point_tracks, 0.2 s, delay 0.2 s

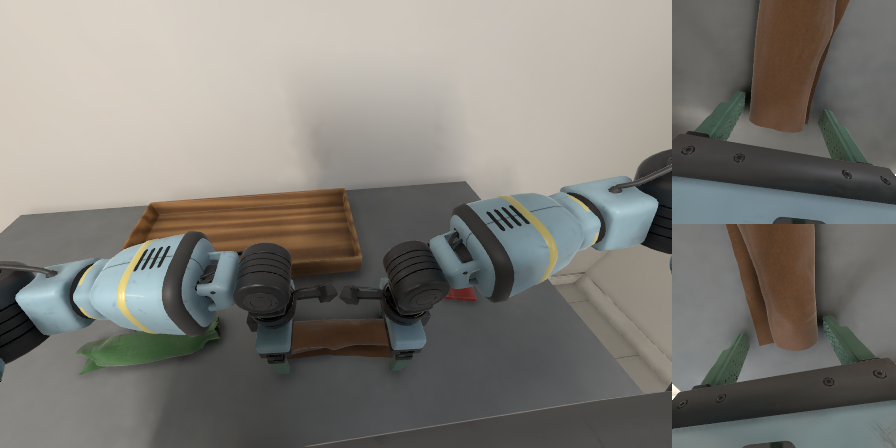R 104 216 485, -1 71 70, -6 -70 71, 88. L -95 220 480, 0 72 70, 5 70 -71, 88. Base. Head -7 45. Camera 509, 0 -71 -70
0: (401.0, 305.6, 0.401)
1: (395.7, 367.1, 0.447)
2: (383.6, 309.2, 0.524)
10: (274.6, 308.5, 0.396)
11: (282.3, 370.6, 0.441)
12: (287.3, 311.9, 0.518)
base: (0.000, 0.000, 0.000)
head: (-0.120, 0.779)

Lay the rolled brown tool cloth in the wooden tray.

0: (400.5, 306.6, 0.403)
1: (395.4, 367.7, 0.449)
2: (383.4, 309.9, 0.526)
10: (275.0, 309.6, 0.399)
11: (282.6, 371.2, 0.444)
12: (287.6, 312.7, 0.521)
head: (-0.118, 0.779)
